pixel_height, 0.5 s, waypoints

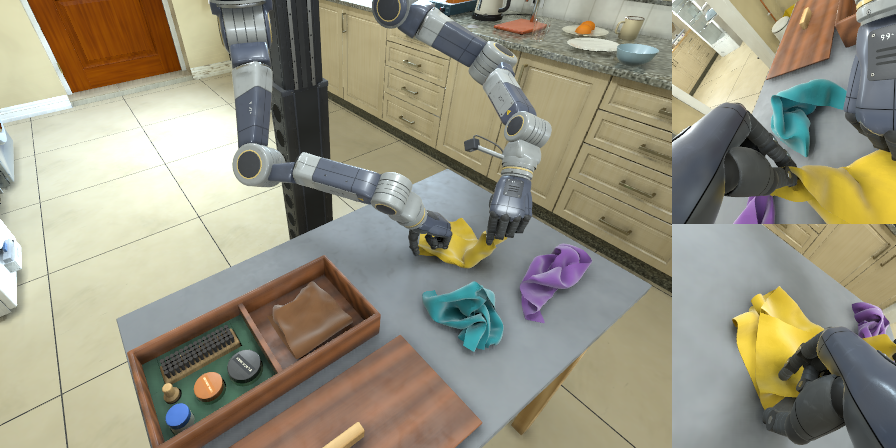R 199 637 655, 1 100 1, 93 -2 37, 20, tips 15 23 125, 15 71 126, 6 43 74, -10 40 66, -22 39 59. L 318 557 594, -6 99 -13, 38 14 91, 0, tips 12 -39 126, 17 -48 125, 7 -45 63, -10 -43 56, -22 -42 51. Base. Camera 654, -2 65 76, 100 3 0

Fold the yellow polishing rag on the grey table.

R424249012500500500498t500503500i500497500m500500500r500500500l500500500 L490238098500500500501t505475491i504519491m500500500r500500500l500500500 B500500500
